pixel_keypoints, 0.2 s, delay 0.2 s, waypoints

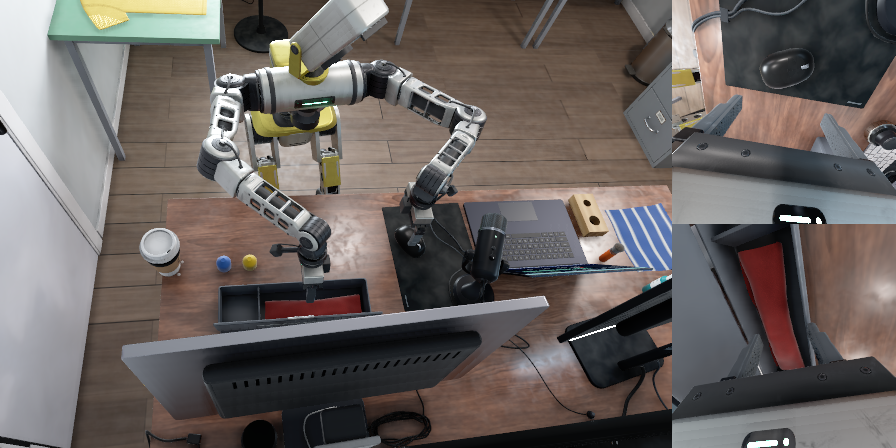R -69 160 1189, -10 66 74, -14 -75 65, 63. L 201 -3 1285, -13 49 86, 10 87 -48, 110. Base. Camera 1216, 12 -49 -86

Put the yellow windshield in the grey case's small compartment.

R442519513443582514441544513 L583463500575528500567467500 B500500500
